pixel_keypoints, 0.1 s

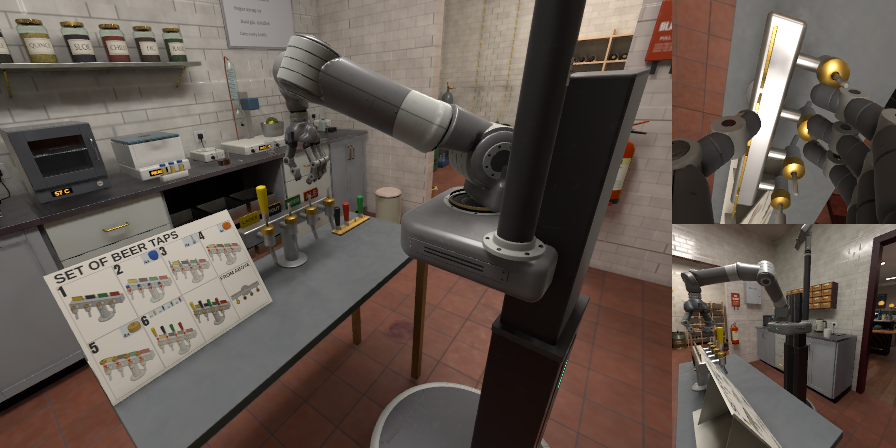R -103 -168 1085, 8 91 40, 88 13 -46, 42, tips 0 -34 176, 30 32 178, 0 32 178, -30 31 178. Base. Camera 1392, -6 -91 -42

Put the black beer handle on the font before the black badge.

R475371541473422539484424539t500499500i500500500m500499500r500500500 B500500500
